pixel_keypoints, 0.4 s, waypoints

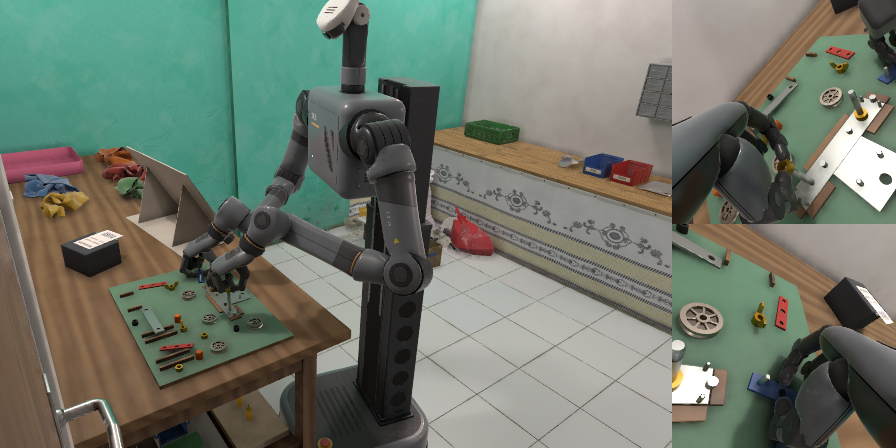R -396 152 1424, -3 92 40, -99 1 -10, 5, tips 17 29 107, 25 58 109, 6 44 67, -13 42 60. L -272 173 1233, -5 92 40, 96 -6 26, 3, tips 17 -32 107, 25 -58 109, 6 -45 63, -14 -43 57. Base. Camera 1511, 3 -92 -40

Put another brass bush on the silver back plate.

R360522500366577500360577501t501503499i500496498m500500500r500500500 L390540502394603501388605502t501493497i499507496m500500500r500500500 B500500500
